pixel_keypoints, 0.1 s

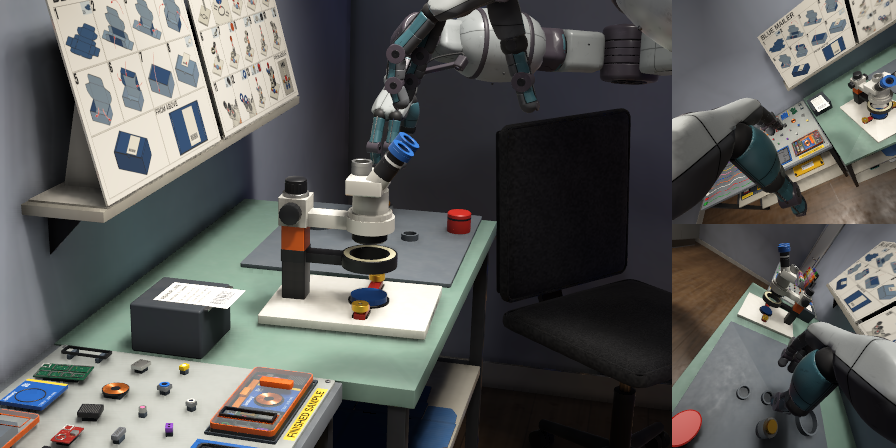R 108 -115 2100, -4 97 26, -47 21 -86, 48, tips 21 24 153, 34 92 155, 9 92 155. L 148 -148 1282, -1 95 30, 98 8 -21, 119, tips 22 14 152, 30 -130 154, 6 -130 154. Base. Camera 662, 1 -96 -30

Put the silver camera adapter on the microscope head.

R552333522556420523543432523t500500500i500501500m500500500 L633149500688311500568301500 B500500500
